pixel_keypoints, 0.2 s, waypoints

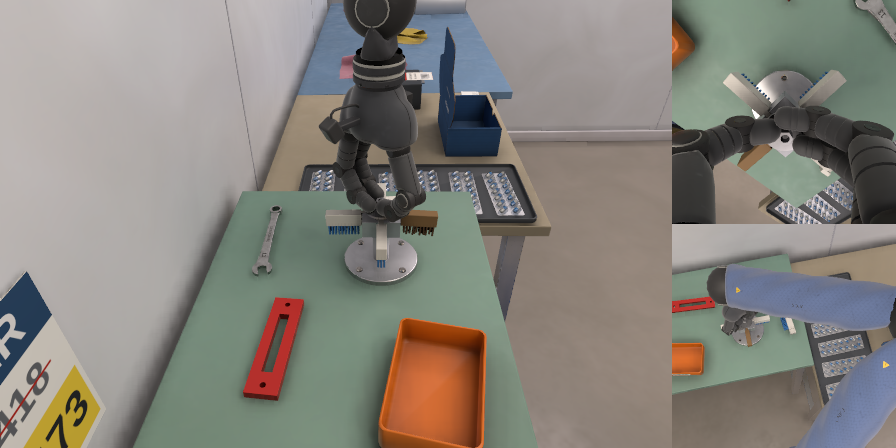R 57 -22 662, 4 81 59, -59 -45 67, 2, tips 0 -15 160, 15 1 157, -15 20 162. Base. Camera 1360, -5 -80 -59

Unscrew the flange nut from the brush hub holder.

R540355503547486489533463516t500489499i500518502m500508499 B500500500
